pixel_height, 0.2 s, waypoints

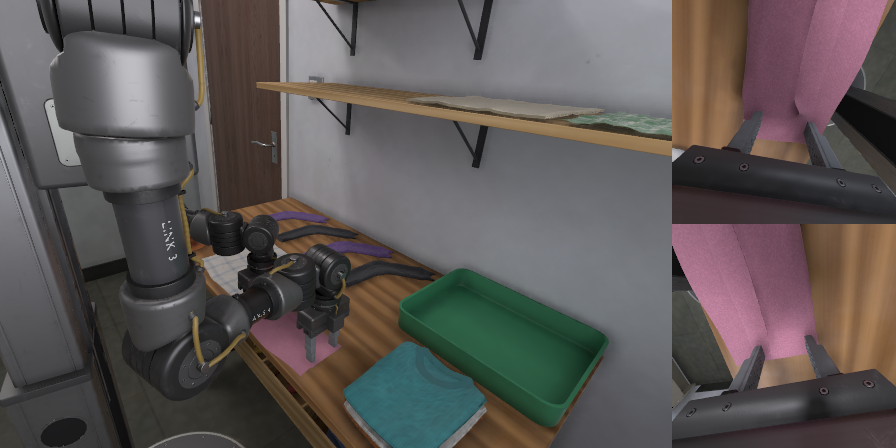R -1 571 597, -1 100 0, 70 1 71, 57. L -153 571 725, 0 100 -1, -70 -1 -71, 59. Base. Camera 585, 2 41 91, 100 -5 0

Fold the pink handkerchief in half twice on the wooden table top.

R320349012500500500504 L262309012500500501505
